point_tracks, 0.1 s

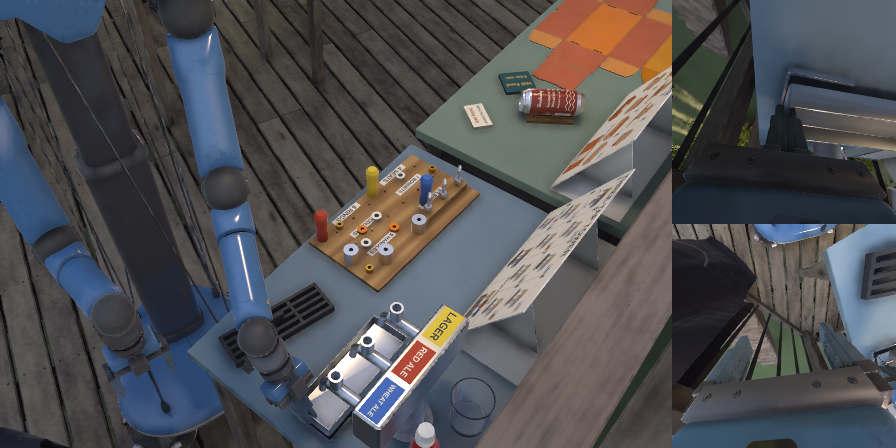R -383 304 1329, 3 65 76, 84 -43 33, 94. L -59 396 1373, 41 80 44, 64 -60 49, 3. Base. Camera 1341, -4 -65 -76
0: (128.2, 343.7, 1.239)
1: (117.5, 388.9, 1.310)
2: (170.6, 360.2, 1.348)
10: (280.5, 373.4, 1.320)
11: (310.2, 409.4, 1.379)
12: (302.9, 417.6, 1.368)
base: (0.000, 0.000, 0.000)

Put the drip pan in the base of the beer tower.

0: (128.1, 343.7, 1.239)
1: (117.4, 389.0, 1.311)
2: (170.4, 360.2, 1.348)
10: (279.8, 373.3, 1.318)
11: (309.8, 409.2, 1.377)
12: (303.5, 416.4, 1.368)
